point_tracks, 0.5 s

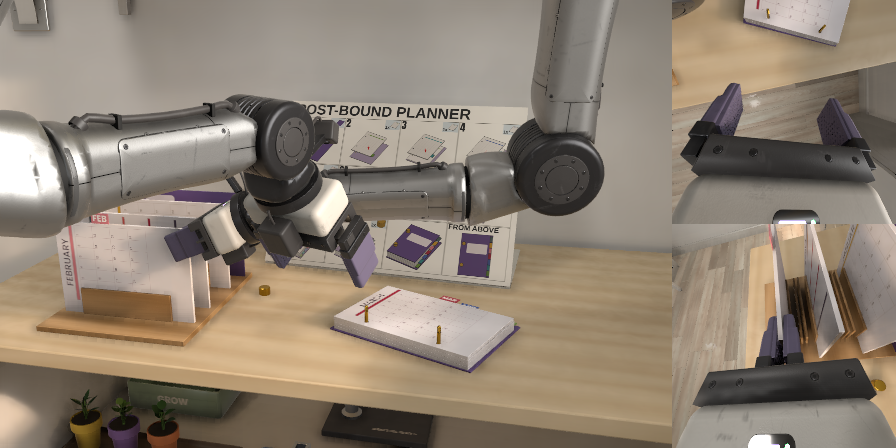R -211 28 950, -88 33 33, 24 -28 93, 4. L -14 37 760, 31 68 66, 82 16 -55, 94. Base. Camera 1184, -1 -96 -29
0: (254.3, 213.7, 0.910)
1: (175.6, 246.3, 0.938)
2: (183.7, 240.7, 0.961)
10: (282.4, 177.0, 0.681)
11: (366.7, 267.0, 0.729)
12: (281.6, 247.4, 0.792)
base: (0.000, 0.000, 0.000)

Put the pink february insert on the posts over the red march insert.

0: (258.9, 202.6, 0.904)
1: (180.4, 235.4, 0.935)
2: (187.0, 230.9, 0.953)
10: (282.5, 176.9, 0.681)
11: (366.7, 266.9, 0.729)
12: (281.7, 247.2, 0.792)
